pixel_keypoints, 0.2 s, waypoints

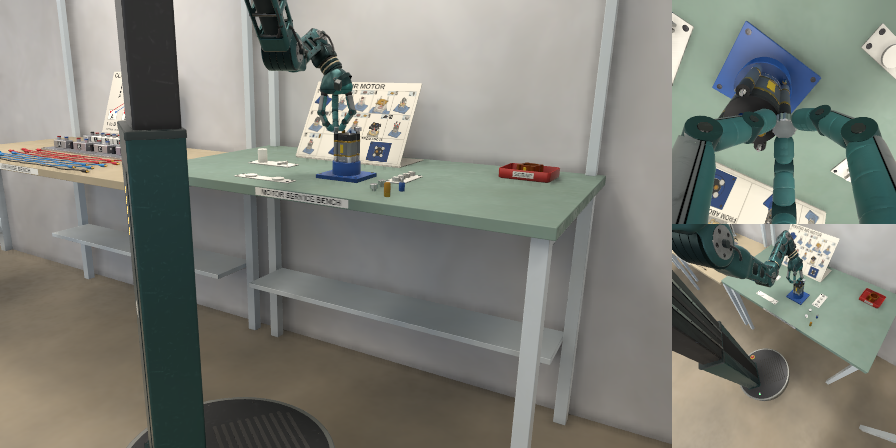R 0 -283 1656, 0 96 27, -89 -12 43, 17, tips 0 -17 151, 15 8 151, -14 8 151. Base. Camera 1166, 0 -96 -26

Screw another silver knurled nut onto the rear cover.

R499289500507353502492352498t500499500i501500500m499501500 B500500500
